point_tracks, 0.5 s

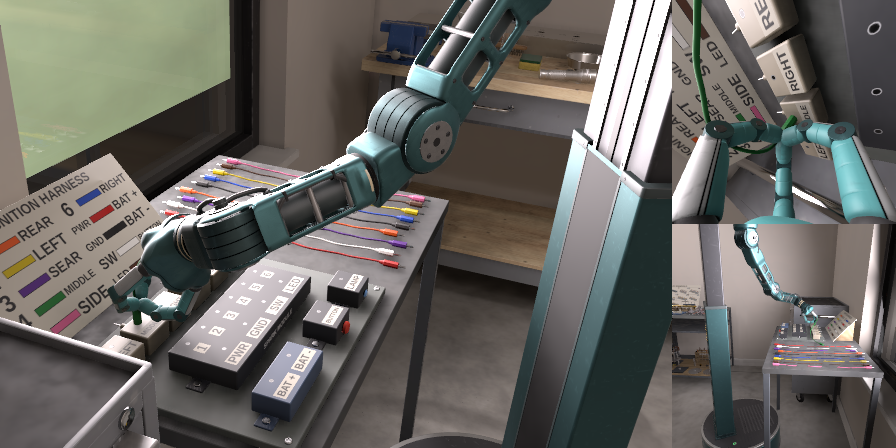R -268 111 904, -61 63 48, 18 70 -69, 1, tips 0 -10 136, 5 3 135, -9 5 137. Base. Camera 1397, 6 -89 -46
0: (180.6, 251.0, 0.847)
1: (135.8, 299.8, 0.911)
2: (135.5, 311.9, 0.897)
3: (0.000, -0.010, 0.136)
4: (0.005, 0.003, 0.135)
5: (-0.009, 0.005, 0.137)
base: (0.000, 0.000, 0.000)

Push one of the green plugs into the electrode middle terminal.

0: (197.5, 234.5, 0.834)
1: (149.9, 281.3, 0.902)
2: (149.2, 301.1, 0.878)
3: (0.000, -0.015, 0.136)
4: (0.013, 0.007, 0.136)
5: (-0.014, 0.008, 0.137)
